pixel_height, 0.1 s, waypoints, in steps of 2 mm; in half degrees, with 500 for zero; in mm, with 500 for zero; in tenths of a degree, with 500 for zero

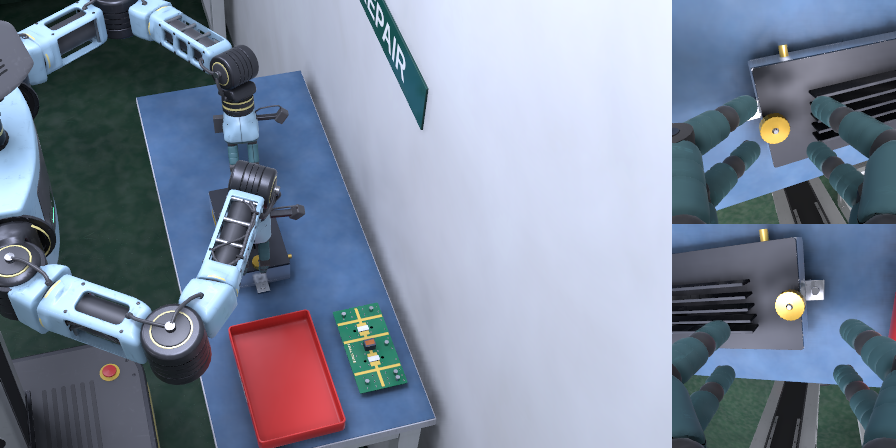R -109 1430 1144, -7 98 21, 17 22 -96, 73, tips 19 -44 131, 19 45 132, -19 45 132, -19 -45 132. L -129 1451 1347, 7 97 -25, 11 -26 -96, 35, tips 19 26 131, 19 -26 131, -19 -26 131, -19 25 131. Base. Camera 2349, 2 77 64, 100 -3 0

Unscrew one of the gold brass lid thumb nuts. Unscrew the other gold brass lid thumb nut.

R249247453505500501474t500515500i500486500m500486500r500514500 L244170449501500500499t500500500i500500500m500500500r500500500 B500500500
